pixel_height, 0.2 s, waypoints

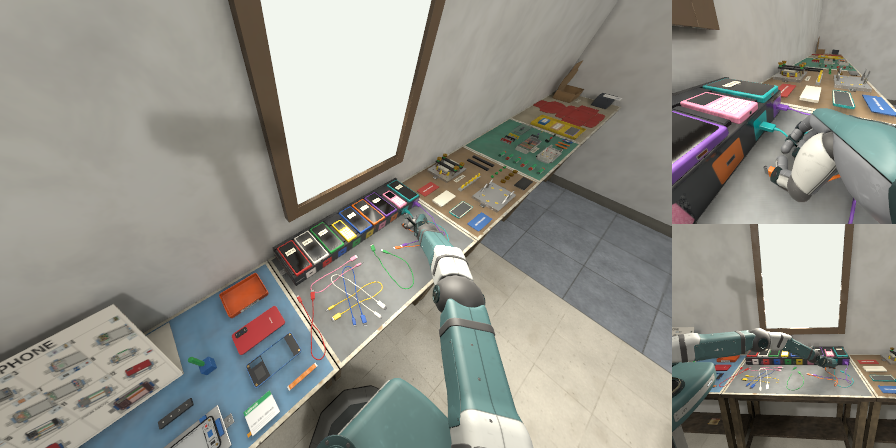R 337 807 684, -39 78 50, 78 -1 63, 0, tips 17 36 106, 19 58 108, 7 43 74. Base. Head 52 50. Camera 825, 0 77 64, 100 0 0

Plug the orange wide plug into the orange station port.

R406223015t500500499i500500500m500500500 B500500500
